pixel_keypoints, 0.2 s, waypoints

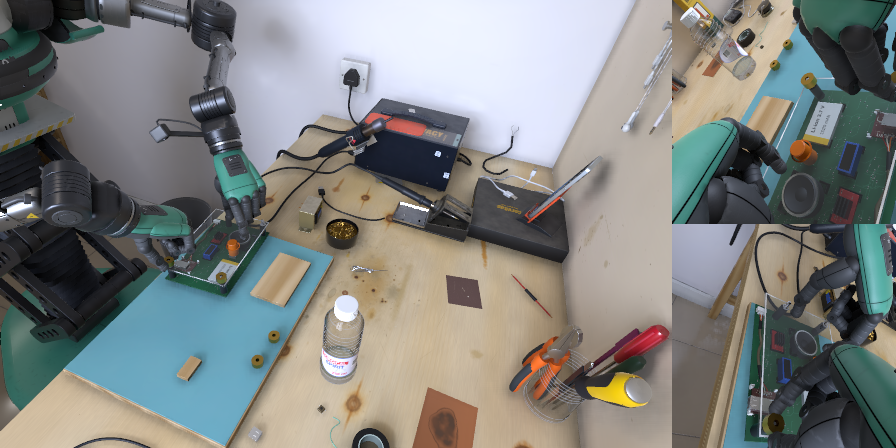R -284 58 669, -7 77 64, 63 -46 63, 4, tips 10 33 125, 20 58 126, 6 45 75, -10 41 66, -22 40 59. L -191 -1 756, -8 77 64, -54 -57 62, 32, tips 15 -15 124, 15 -80 125, 6 -43 74, -10 -40 66, -22 -39 60. Base. Camera 558, 7 -77 -64

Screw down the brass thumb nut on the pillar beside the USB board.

R318465500328554502339545497t507506498i497495498m500499499r500500500l500500500 L395424507395490509407515505t500500500i500501501m500500500r500500500l501500500 B500500500
